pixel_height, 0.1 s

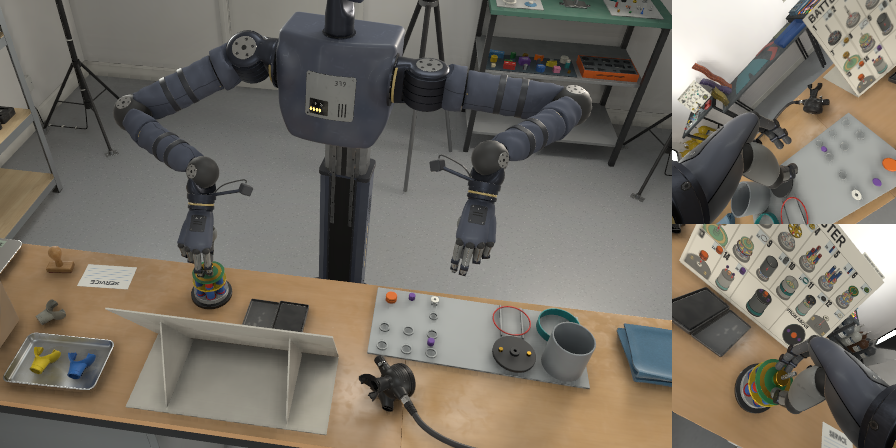R -272 1011 992, -1 100 1, -7 1 -100, 27, tips 14 24 124, 25 65 125, 6 67 126, -9 40 59, -21 40 54. L 289 878 891, 0 100 0, 27 0 96, 31, tips 15 -24 125, 24 -70 126, 6 -70 125, -10 -40 66, -21 -39 59. Base. Camera 1112, 2 66 75, 100 -3 0

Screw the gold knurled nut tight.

R207264102500455499504t500499500i499504500m500503500r500500504l500500502 L460260234500500500499m500500500r500499500l500500500 B500500500
